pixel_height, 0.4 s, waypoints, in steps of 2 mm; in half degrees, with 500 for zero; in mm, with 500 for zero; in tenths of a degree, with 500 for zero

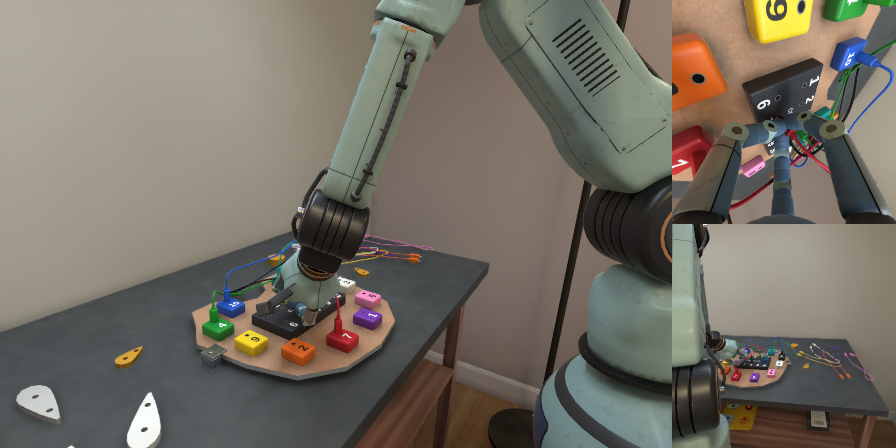R -54 322 619, -22 76 61, -25 -65 72, 1, tips 0 -5 143, 11 2 144, -10 2 144. Base. Camera 1143, 1 27 96, 100 -3 0

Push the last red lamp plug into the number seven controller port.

R298306407500500500518t500517489i471487478m529487478
